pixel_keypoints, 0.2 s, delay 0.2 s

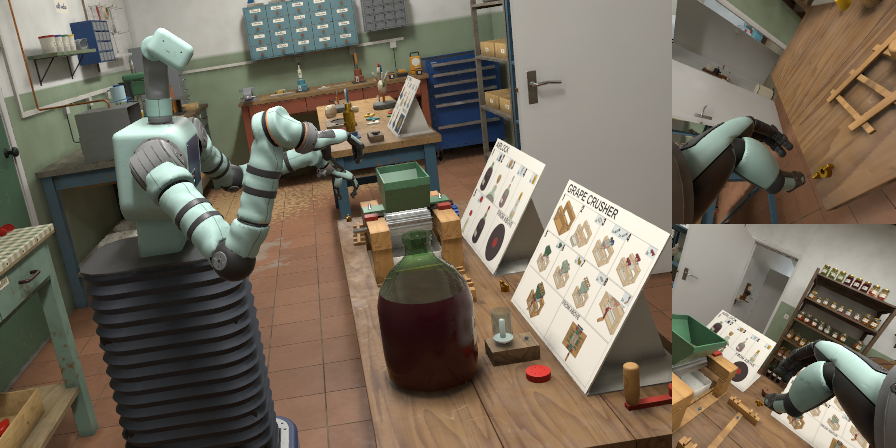R 26 -133 1499, 42 66 63, 85 -53 -1, 25, tips 13 20 104, 20 58 105, 5 59 105. L 36 -98 2374, 8 86 51, -96 21 -21, 30, tips 13 -18 105, 20 -61 106, 6 -61 105. Base. Camera 1409, -15 -95 -27

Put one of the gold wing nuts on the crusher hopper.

R488345500503414500519400500t500499500 L508428508502476508518471508t500500500i500500500m500500500 B500500500
